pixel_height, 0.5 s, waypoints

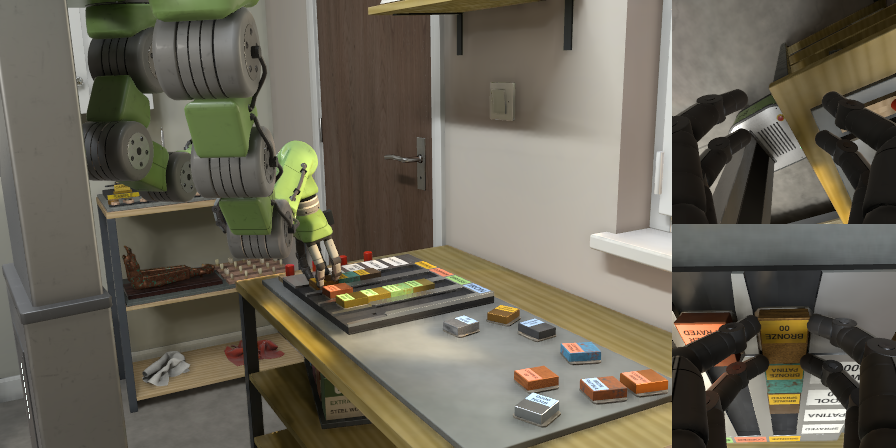R -48 444 1421, 17 98 10, -44 -1 90, 35, tips 19 -25 146, 18 26 146, -18 21 145, -18 -21 145. L -237 366 1599, 0 100 0, 100 0 -5, 58, tips 18 38 147, 18 -37 147, -18 -37 147, -18 36 147. Base. Camera 498, -1 23 97, 100 4 0

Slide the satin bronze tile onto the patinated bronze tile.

R323273058500500500507t500496500i500503500m500505500r500495500 L242224132500500500501t500500500i500500500m500500500r500500500 B500500500
